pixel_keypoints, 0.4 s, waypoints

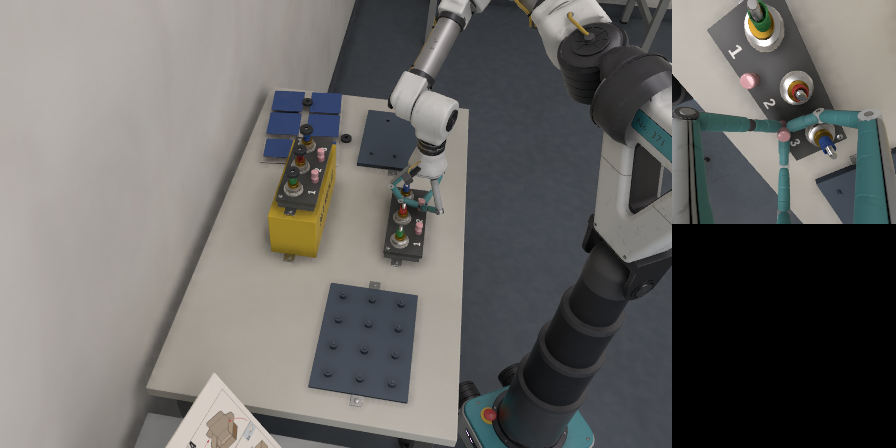R 199 -26 1443, -2 68 74, -34 -69 63, 9, tips 0 -10 166, 9 6 167, -11 7 167. Base. Camera 1063, 2 -67 -74

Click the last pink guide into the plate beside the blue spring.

R588430504583489506580481501t500512492i481491487m520490486 B500499500
